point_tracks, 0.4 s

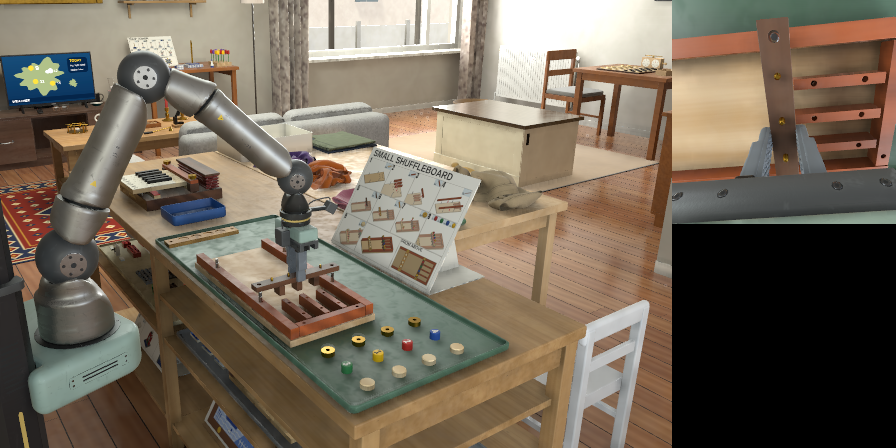R -88 111 1471, 0 94 34, 56 28 -78, 25. Base. Camera 693, 0 -94 -34
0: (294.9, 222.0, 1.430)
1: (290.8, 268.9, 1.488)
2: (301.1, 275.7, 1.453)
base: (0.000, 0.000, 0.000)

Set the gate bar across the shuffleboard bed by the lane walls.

0: (295.5, 227.2, 1.436)
1: (294.2, 275.6, 1.484)
2: (298.8, 278.7, 1.468)
